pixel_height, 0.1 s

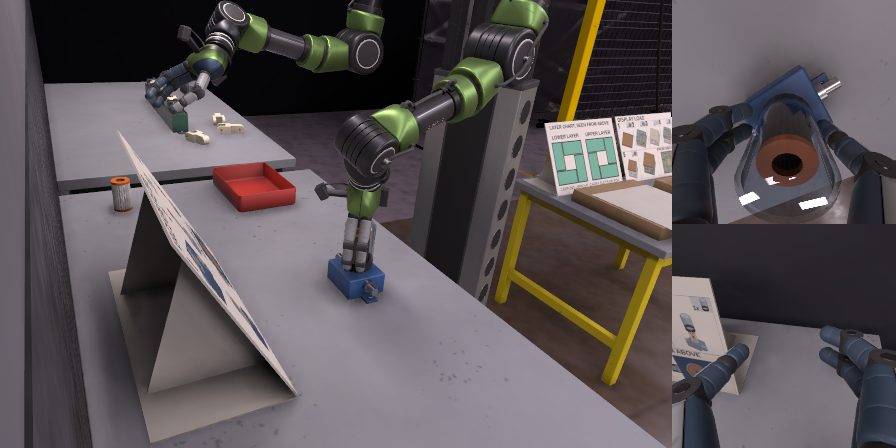R -312 249 1013, -60 59 -54, -66 0 75, 69, tips 0 -44 146, 12 43 147, -12 43 147. L 72 455 829, -1 100 -1, 17 1 99, 62, tips 0 40 146, 12 -39 147, -12 -39 147. Base. Camera 523, 3 43 90, 100 -7 0

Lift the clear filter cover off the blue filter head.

R165101275500500500501t500500500i500500500m500500500 L356252068500572498501t500499500i500499500m500500500 B500500500
